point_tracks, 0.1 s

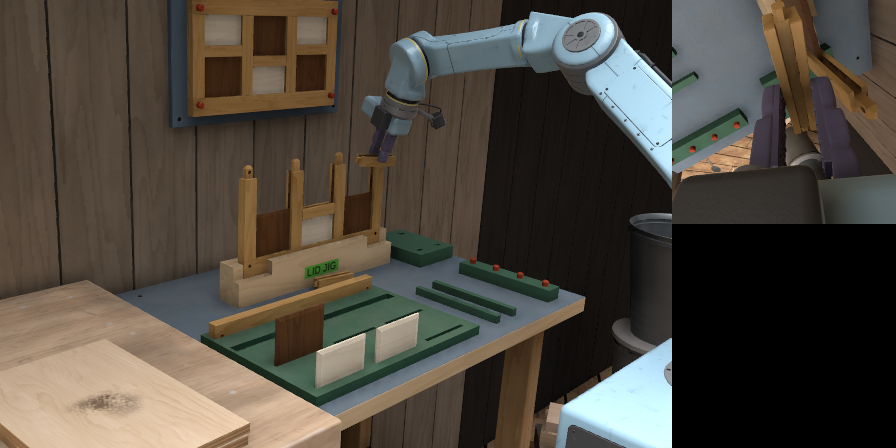R 87 -132 1489, -29 84 46, -53 -54 65, 17. Base. Camera 511, 5 -96 -28
0: (401.7, 95.7, 1.434)
1: (386.4, 158.3, 1.477)
2: (375.3, 148.7, 1.501)
base: (0.000, 0.000, 0.000)

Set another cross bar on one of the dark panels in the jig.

0: (396.3, 80.1, 1.445)
1: (376.7, 140.3, 1.492)
2: (369.9, 135.1, 1.503)
